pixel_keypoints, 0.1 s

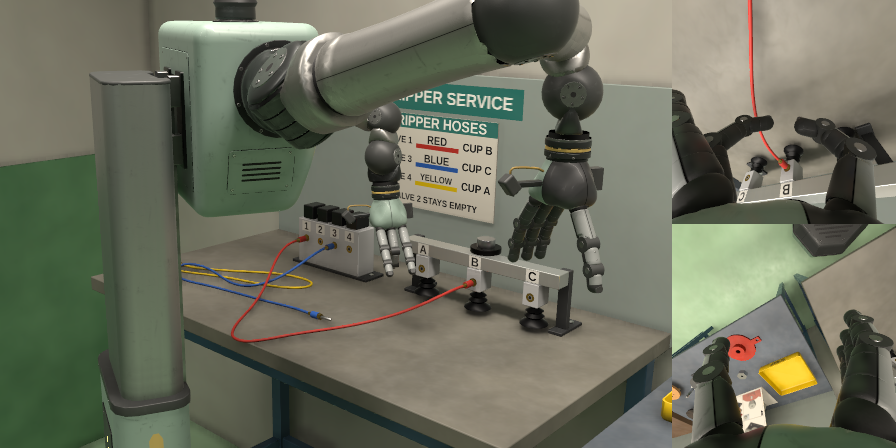R 304 55 1108, -1 97 25, -37 -24 90, 126, tips 0 -75 145, 23 74 147, 0 74 147, -23 74 147. L 116 90 1710, 8 99 15, -13 -14 98, 21, tips 0 20 129, 23 -103 129, 0 -19 131, -23 -102 129. Base. Camera 645, 0 -97 -25

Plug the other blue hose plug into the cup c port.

R727430500t500500500i500500500m500500500r500500500 L529476506533557505531563505t500500500i500500500m500500500r500500500 B500500500
